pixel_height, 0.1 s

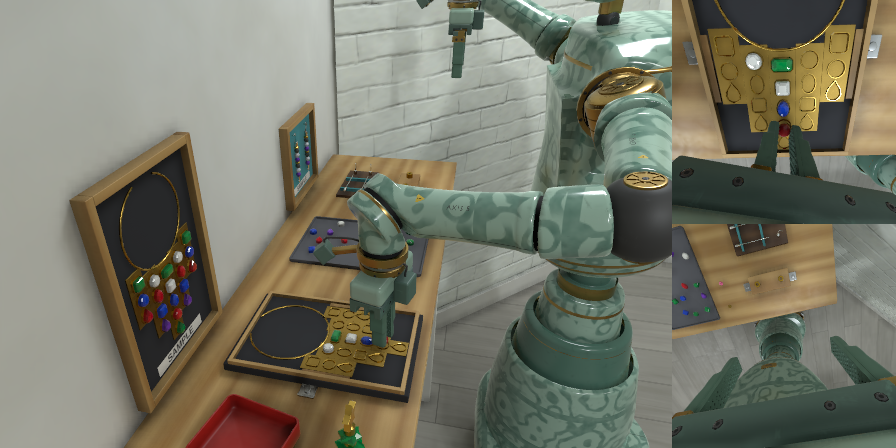R 260 257 1151, 0 100 0, 25 0 97, 110. L 51 518 584, 1 100 -1, 50 0 87, 14. Base. Camera 558, -2 49 87, 100 4 0

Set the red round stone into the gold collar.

R457065300 L382335033500500500494 B500500500
